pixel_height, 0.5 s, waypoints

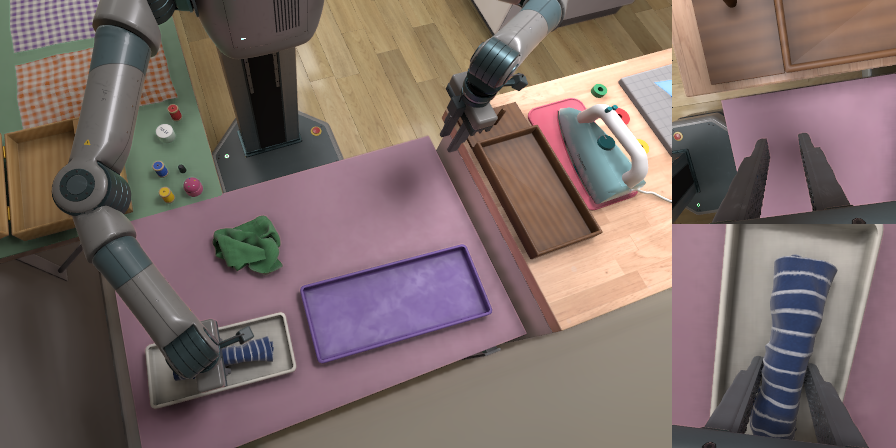R -199 998 53, 0 100 0, 26 0 -97, 46. L 327 845 556, 0 100 0, 33 0 -94, 34. Base. Camera 1019, 5 93 36, 100 -6 0

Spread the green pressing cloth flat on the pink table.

R222348072500498500516 L449139174 B500500500
